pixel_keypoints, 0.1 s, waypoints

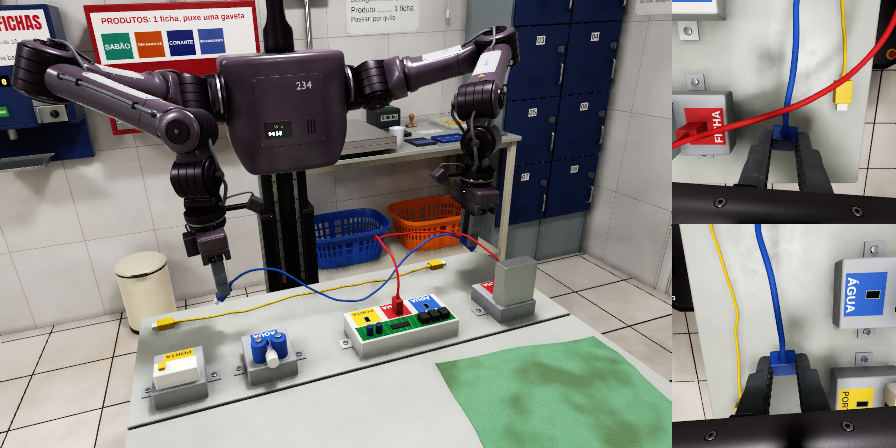R -208 113 839, 11 92 39, 35 33 -88, 21. L 281 30 975, -1 93 37, -22 -37 90, 21. Base. Camera 520, -5 -92 -39

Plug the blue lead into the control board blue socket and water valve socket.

R363504489391584487392590509 L635436492616514478620520497 B500500500
